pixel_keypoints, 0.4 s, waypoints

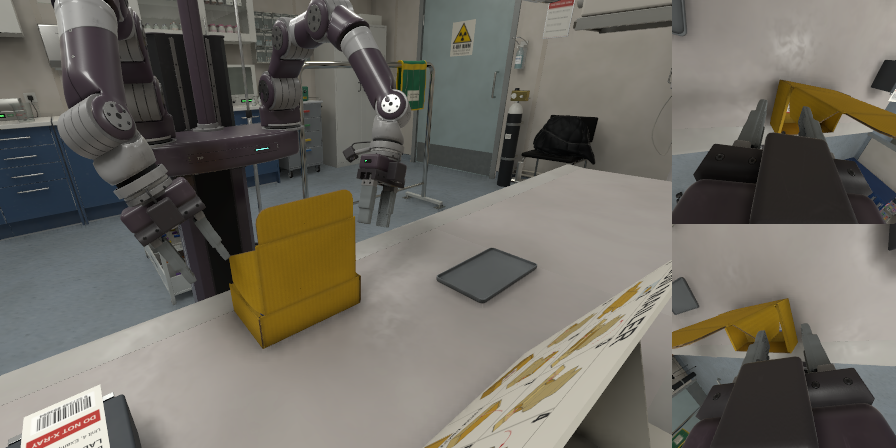R -198 58 525, 43 80 42, -77 57 -29, 47. L 77 -9 699, -17 98 1, -72 -12 -69, 47. Base. Camera 428, -3 -92 -39

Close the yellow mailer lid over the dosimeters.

R333475482403552485365594486 L549408474527494472548502474
